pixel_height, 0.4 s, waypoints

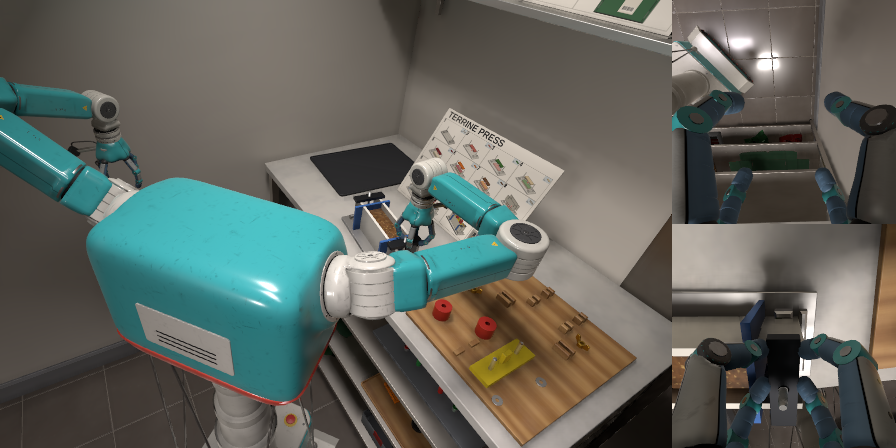R 257 715 849, 0 100 0, -40 0 -92, 36, tips 0 -25 122, 24 0 122, 0 24 122, -25 0 122. L -559 642 960, 0 100 0, -95 0 30, 89, tips 0 51 123, 51 0 123, 0 -51 123, -51 0 123. Base. Camera 831, 4 62 78, 100 -6 0

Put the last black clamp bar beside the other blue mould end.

R411239116500500500502t500498500i501500500m500501500r498500500 L121179189500500500501t500500500i501500500m500500500r500500500 B500500500
